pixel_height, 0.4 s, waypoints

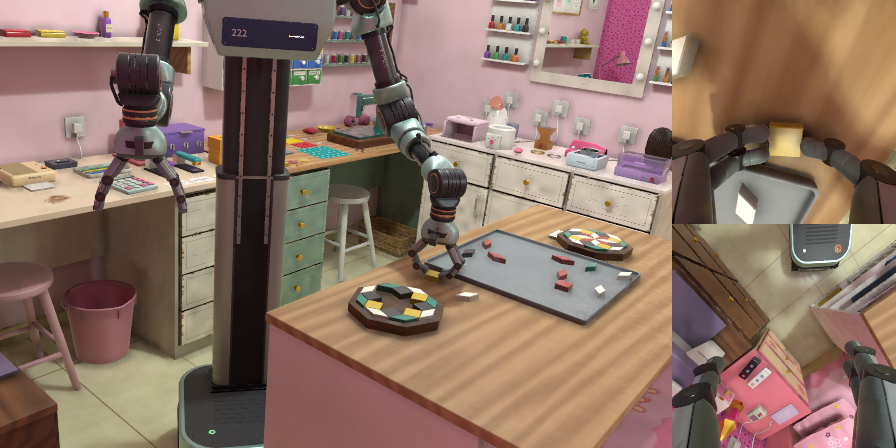R -328 387 1137, 0 100 0, 97 0 23, 126, tips 0 -75 146, 12 74 147, -12 74 147. L 290 620 1446, 0 100 0, -91 0 42, 28, tips 0 24 129, 12 -21 130, -12 -22 130. Base. Camera 629, 3 33 94, 100 -8 0

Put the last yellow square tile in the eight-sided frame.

R141202242t500500500i500500500m500500500 L433272014500501500484t500495499i500504499m500505499 B500500501
